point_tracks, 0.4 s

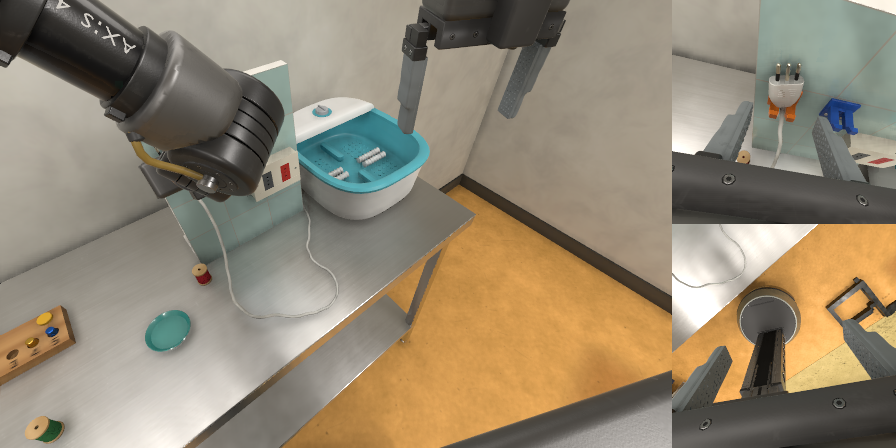R 131 -119 340, 0 67 74, 97 -19 17, 110. L -248 -88 516, -53 -9 84, 77 -48 43, 60. Camera 629, 0 -67 -75
0: (503.4, -32.9, 0.250)
1: (401.6, 118.7, 0.329)
2: (512.9, 102.6, 0.351)
10: (191.7, 163.4, 0.415)
11: (203.7, 158.2, 0.533)
12: (155.3, 178.6, 0.499)

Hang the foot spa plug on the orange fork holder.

0: (504.1, -33.3, 0.249)
1: (401.8, 118.7, 0.328)
2: (513.4, 102.7, 0.350)
10: (202.9, 163.7, 0.360)
11: (224.2, 177.2, 0.485)
12: (171.9, 201.1, 0.451)
